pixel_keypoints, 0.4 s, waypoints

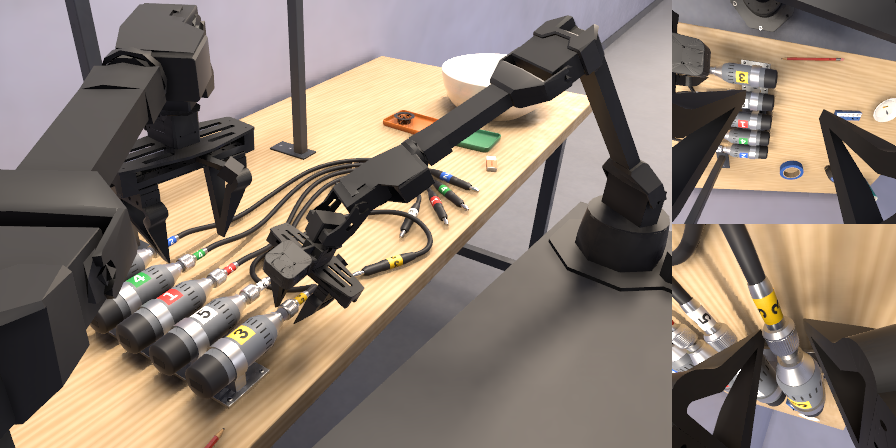R -69 124 876, -44 77 46, 74 60 -30, 36. L -145 13 606, -3 86 51, -66 36 -66, 66. Camera 613, 0 -85 -53

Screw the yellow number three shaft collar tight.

R513575497443601495463648515 L344349500319542500389494500
